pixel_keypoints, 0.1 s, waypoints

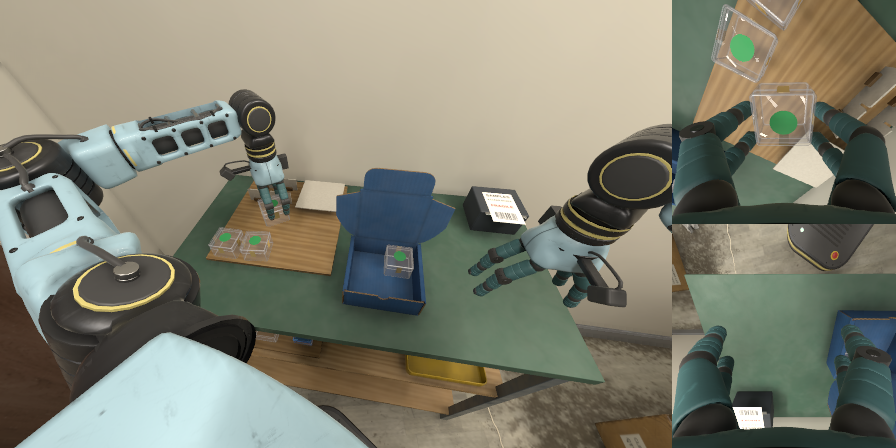R 297 97 395, 0 69 73, -99 -10 10, 112, tips 19 -66 131, 19 66 131, -19 66 131, -19 -66 131. L -153 -52 614, 1 68 73, -42 -66 62, 57, tips 19 36 131, 19 -37 131, -19 -37 131, -19 37 131. Base. Head 39 47. Camera 520, 0 -68 -73

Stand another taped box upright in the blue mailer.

R735517499727597500641581500 L452434405457483417461512422t500491499i500514498m500514498r500487498 B500501500
